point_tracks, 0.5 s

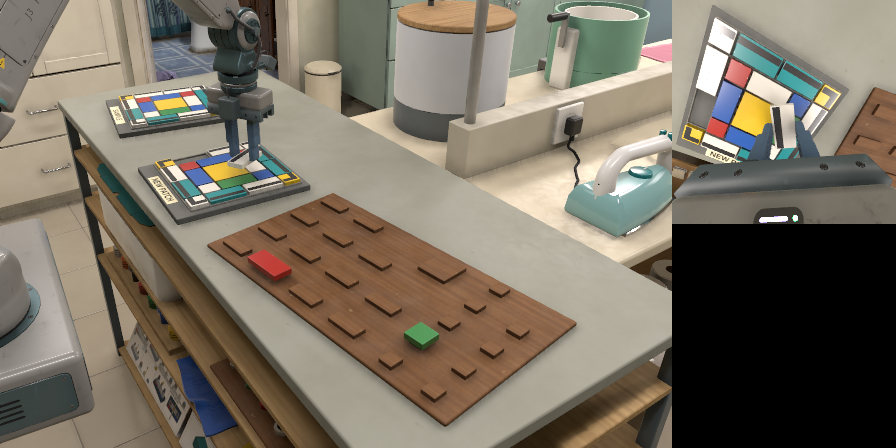R -169 -134 1195, 0 86 50, 90 22 -38, 31. Base. Camera 561, 0 -86 -51
0: (238.1, 87.3, 1.134)
1: (231.5, 148.1, 1.205)
2: (255.1, 152.9, 1.185)
base: (0.000, 0.000, 0.000)

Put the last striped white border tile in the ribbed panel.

0: (190.4, 82.0, 1.200)
1: (195.7, 140.4, 1.268)
2: (200.3, 143.7, 1.254)
